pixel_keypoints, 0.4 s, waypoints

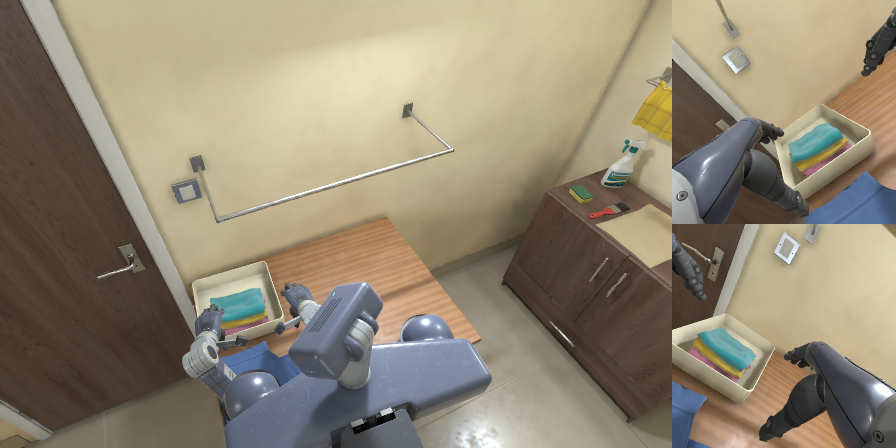R -148 273 1298, -22 48 85, -40 -84 37, 96, tips 15 -12 123, 21 104 125, 4 107 125, -13 107 122, -28 104 102. L -354 327 1246, 1 42 91, 25 88 -41, 96, tips 15 12 123, 21 -104 125, 4 -106 125, -13 -107 121, -28 -104 102. Base. Camera 2159, 0 -70 -72

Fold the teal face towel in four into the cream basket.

R468615485468658485456608486t500500500i500501500m500500500r500499500l500500500 L379655483393694484388638484t500500500i500498500m500500500r500500500l500500500 B500500500
